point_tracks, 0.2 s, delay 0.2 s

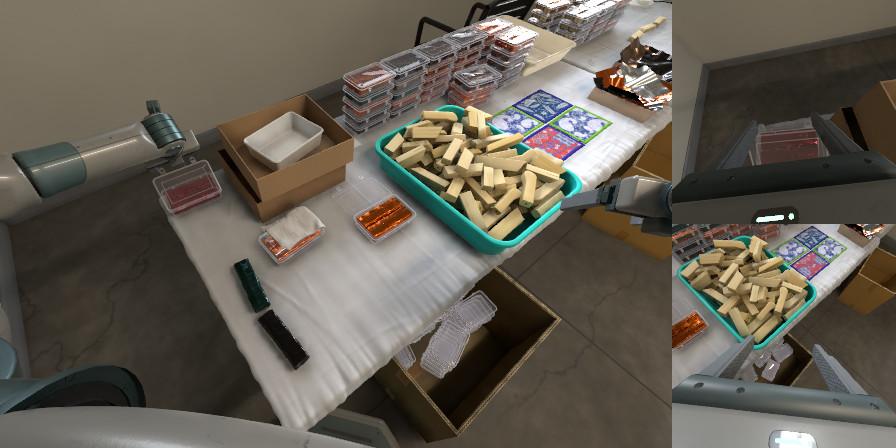R 489 -23 581, 16 4 99, 96 23 -17, 108. L -451 -174 894, -36 4 93, 83 -45 34, 99. Base. Head 13 53. Camera 732, 0 -60 -80
0: (656.2, 203.8, 0.463)
1: (563.7, 202.6, 0.592)
2: (640.7, 218.1, 0.570)
10: (169.7, 150.8, 0.782)
11: (195.6, 153.4, 0.914)
12: (153.5, 169.6, 0.873)
base: (0.000, 0.000, 0.000)
head: (0.220, 0.921)

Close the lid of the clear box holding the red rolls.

0: (656.2, 204.0, 0.463)
1: (563.8, 202.7, 0.592)
2: (640.8, 218.1, 0.570)
10: (176.1, 163.6, 0.849)
11: (199.2, 164.2, 0.981)
12: (160.6, 179.5, 0.941)
